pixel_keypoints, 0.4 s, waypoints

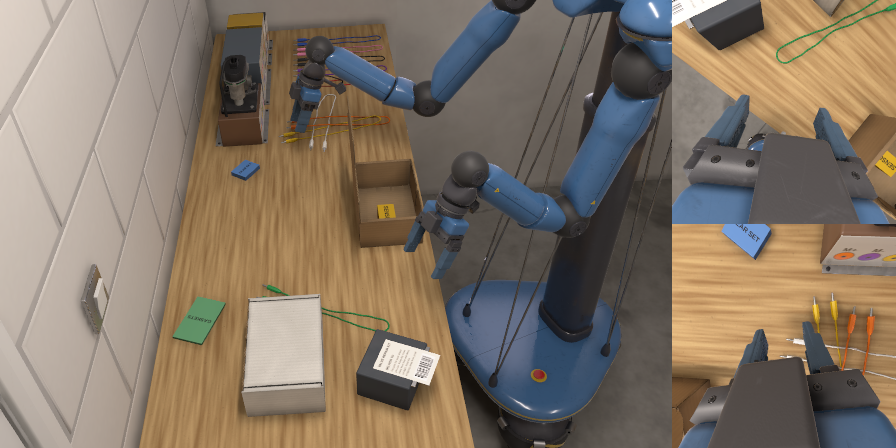R -106 -286 1965, -28 77 57, -27 -63 73, 48. L 190 76 1493, -36 83 42, -52 -55 65, 88. Base. Camera 2056, -5 -74 -67

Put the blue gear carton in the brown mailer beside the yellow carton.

R473292499465357499459338499 L610483499572531500602575500 B508451553
